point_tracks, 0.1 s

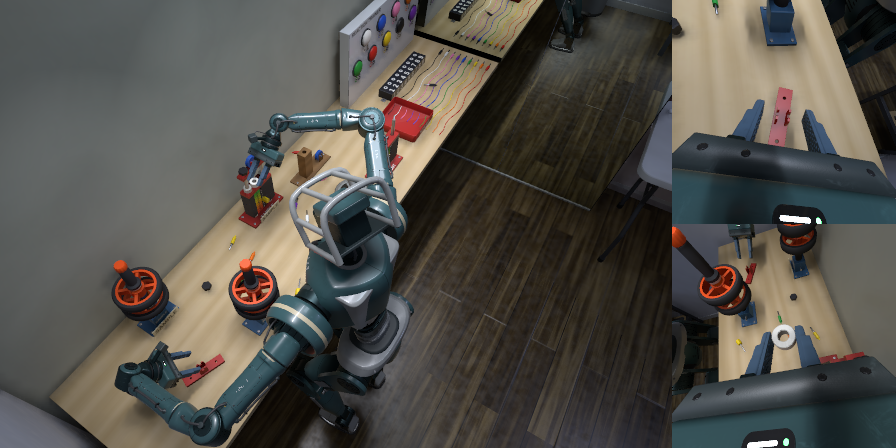R -273 -148 1564, -42 89 20, -82 -46 34, 31. L -452 433 1450, 58 5 81, 60 64 -47, 54. Base. Camera 1521, -1 -59 -81
0: (268.1, 146.4, 1.541)
1: (260.0, 182.3, 1.556)
2: (248.5, 175.9, 1.573)
10: (155.9, 369.2, 1.353)
11: (195.8, 370.7, 1.432)
12: (185.0, 352.2, 1.467)
base: (0.000, 0.000, 0.000)

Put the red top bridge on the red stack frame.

0: (272.1, 140.1, 1.542)
1: (260.1, 174.0, 1.563)
2: (255.7, 171.4, 1.570)
10: (155.8, 369.1, 1.352)
11: (195.7, 370.6, 1.432)
12: (184.9, 352.2, 1.467)
